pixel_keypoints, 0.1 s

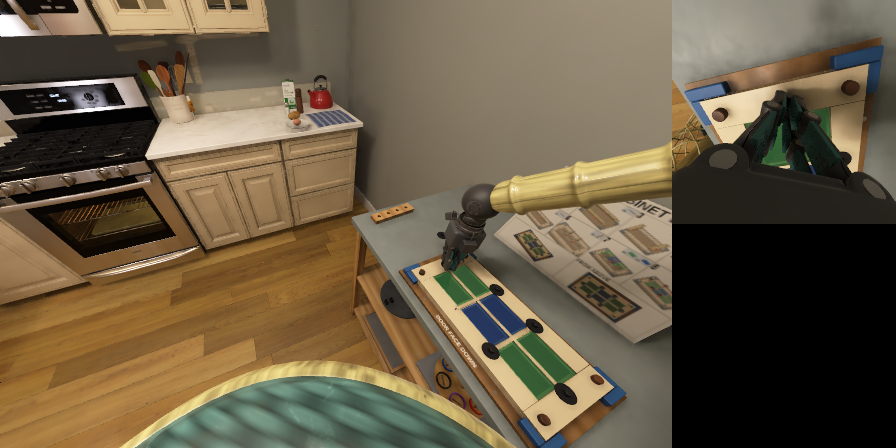R 352 115 695, 0 73 68, 99 8 -9, 7. Base. Camera 620, 0 -73 -68

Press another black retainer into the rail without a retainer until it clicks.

R625515505608554504614555505 B500500500
